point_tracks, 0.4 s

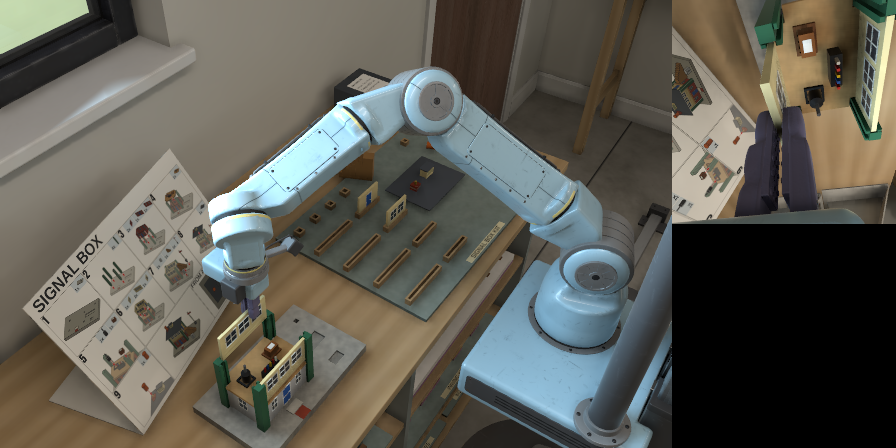R -137 137 1140, 0 74 68, 82 39 -42, 4. Base. Camera 1062, 0 -73 -68
0: (243.9, 255.7, 1.059)
1: (244.4, 304.9, 1.145)
2: (255.7, 311.4, 1.135)
base: (0.000, 0.000, 0.000)

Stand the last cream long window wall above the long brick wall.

0: (244.2, 257.0, 1.061)
1: (245.5, 306.6, 1.147)
2: (255.0, 312.1, 1.138)
